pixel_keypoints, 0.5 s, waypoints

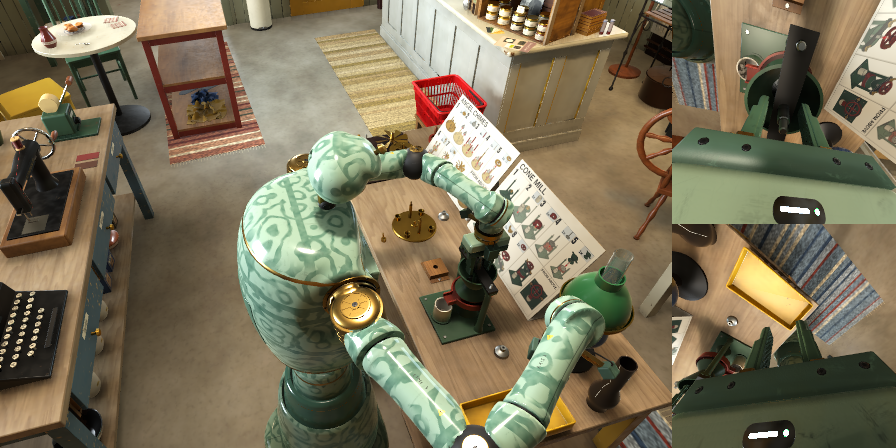R 419 319 938, 4 72 70, -41 65 -64, 34. L 387 117 1247, 4 72 69, 96 -21 16, 42. Base. Camera 1174, -4 -72 -69

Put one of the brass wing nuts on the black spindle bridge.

L651479476653526478631532479 B500500500
